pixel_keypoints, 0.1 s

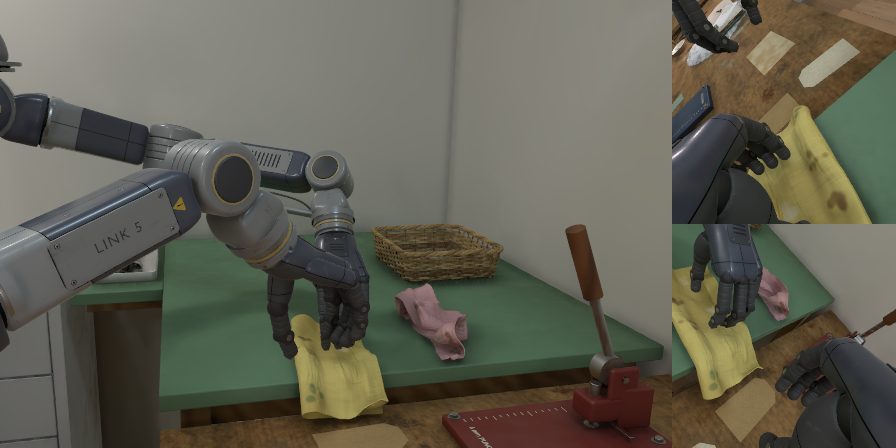R -28 127 707, 2 95 31, 77 -21 59, 40, tips 15 19 124, 21 74 125, 4 75 125, -13 74 122, -28 77 109. L -12 153 915, -2 98 20, -13 -20 97, 60, tips 15 -9 124, 21 -84 126, 4 -84 125, -13 -85 122, -28 -87 110. Base. Camera 385, 2 -98 -21

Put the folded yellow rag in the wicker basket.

R470516492453681494494657490t500500500i500500500m500500500r500500500l500500500 L496552488491657491498691485t500500500i500500500m500500500r500500500 B500500500
